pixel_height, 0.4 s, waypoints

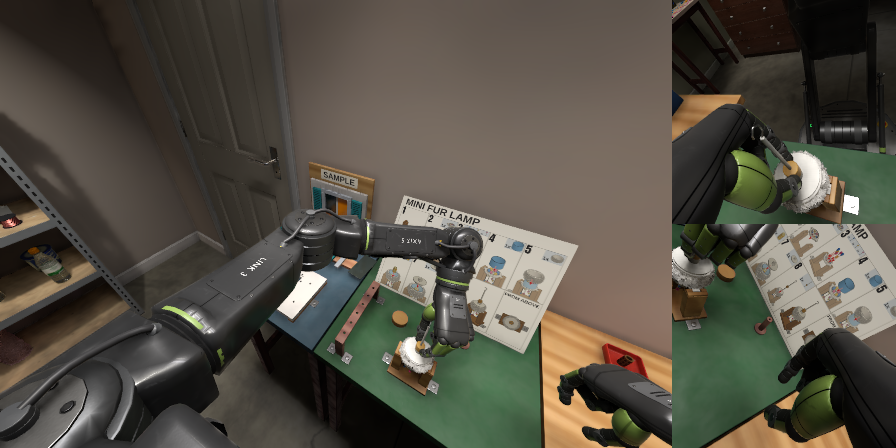R 378 460 112, 0 100 -1, -8 1 100, 15, tips 15 26 124, 15 68 125, 7 44 74, -10 40 66, -22 39 59. L 179 497 237, -26 96 -2, -4 1 100, 4, tips 15 -32 124, 17 -60 125, 7 -44 66, -10 -41 58, -21 -40 53. Base. Camera 634, 0 61 79, 100 0 0

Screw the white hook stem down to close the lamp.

R578413174500500500499t500500500i500500500m500499500r500501499l500500500 L421345136501577500496t501487496i502515495m500500497r500499499l500499498
